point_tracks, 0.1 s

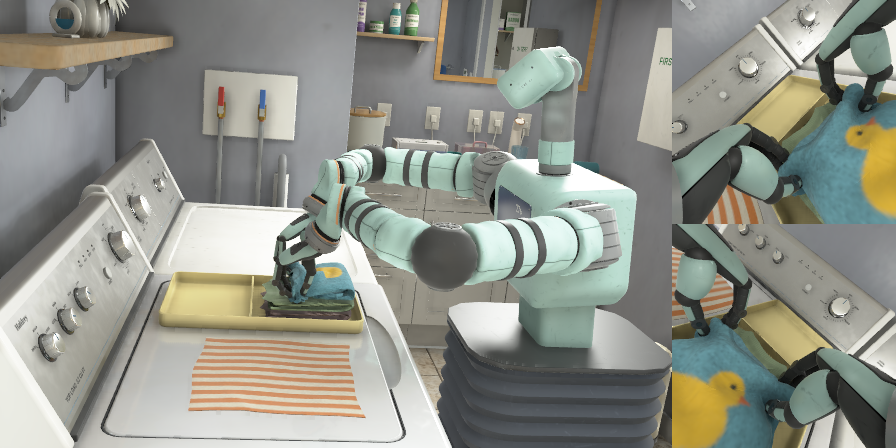R -80 92 1438, 6 99 9, -97 8 -21, 12, tips 14 28 104, 17 53 105, 3 53 105. L -72 123 1325, 3 90 43, 100 1 -10, 11, tips 14 -29 104, 18 -52 105, 4 -52 105. Base. Camera 529, 8 -96 -26
0: (291.2, 209.3, 1.428)
1: (303.1, 267.9, 1.442)
2: (287.3, 269.4, 1.435)
3: (0.014, 0.028, 0.104)
4: (0.017, 0.053, 0.105)
5: (0.003, 0.053, 0.105)
10: (292.1, 231.4, 1.273)
11: (304.2, 289.6, 1.323)
12: (287.9, 289.3, 1.326)
13: (0.014, -0.029, 0.104)
14: (0.018, -0.052, 0.105)
15: (0.004, -0.052, 0.105)
base: (0.000, 0.000, 0.000)

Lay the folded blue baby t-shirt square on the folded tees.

0: (290.0, 209.7, 1.427)
1: (304.1, 268.1, 1.443)
2: (282.6, 270.0, 1.434)
3: (0.012, 0.021, 0.105)
4: (0.017, 0.057, 0.106)
5: (0.003, 0.057, 0.106)
10: (290.2, 231.8, 1.273)
11: (305.6, 290.1, 1.323)
12: (282.6, 289.7, 1.327)
13: (0.013, -0.022, 0.105)
14: (0.018, -0.057, 0.106)
15: (0.004, -0.055, 0.106)
